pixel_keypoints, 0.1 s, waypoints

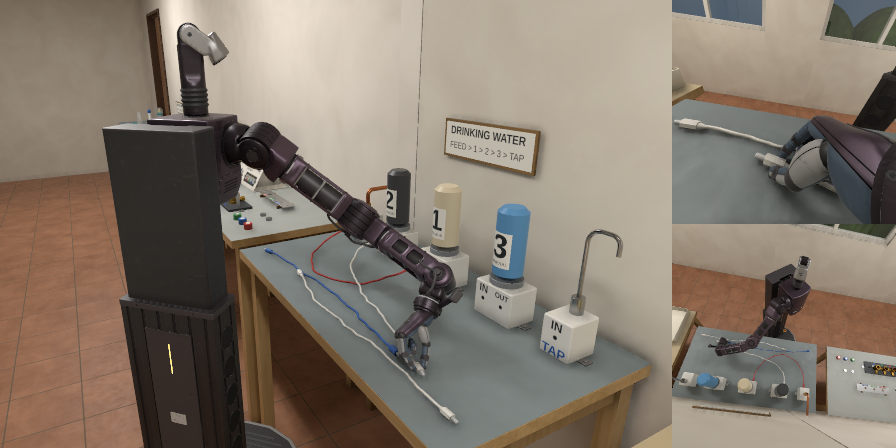R 173 302 1055, 14 96 -22, -97 9 -24, 3, tips 14 27 104, 13 49 105, 5 37 59, -8 34 53, -17 33 47. Base. Camera 636, -1 -95 -32

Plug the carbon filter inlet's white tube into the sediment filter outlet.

R570608492583690492576692493t501525489i504477488m500500497r500500498l501501499 B500499500
